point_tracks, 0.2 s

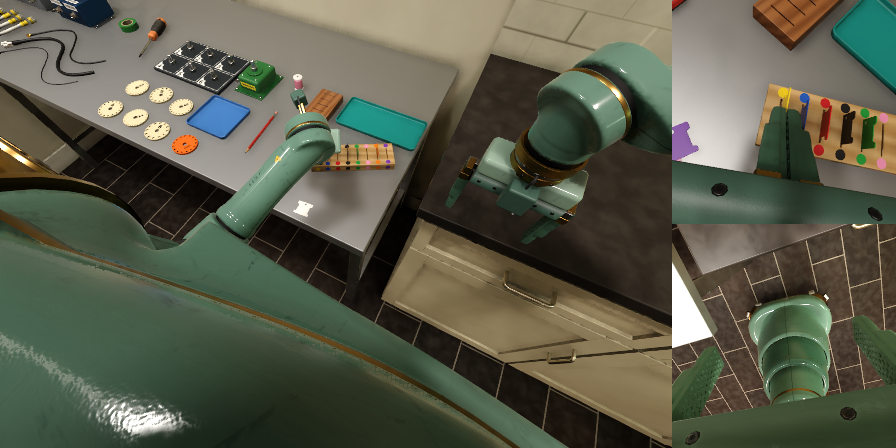R 237 -12 446, 0 48 88, 85 47 -25, 110. L -48 -190 693, -2 -23 97, 100 -6 0, 0. Camera 606, 0 -47 -88
0: (536.1, 164.3, 0.340)
1: (448.7, 196.4, 0.462)
2: (531.5, 235.4, 0.429)
10: (311.8, 141.7, 0.576)
11: (319.2, 143.5, 0.693)
12: (310.8, 144.0, 0.693)

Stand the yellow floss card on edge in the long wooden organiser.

0: (536.1, 164.5, 0.340)
1: (448.6, 196.5, 0.462)
2: (531.4, 235.6, 0.429)
10: (313.2, 142.3, 0.588)
11: (319.2, 144.1, 0.705)
12: (310.9, 144.5, 0.704)
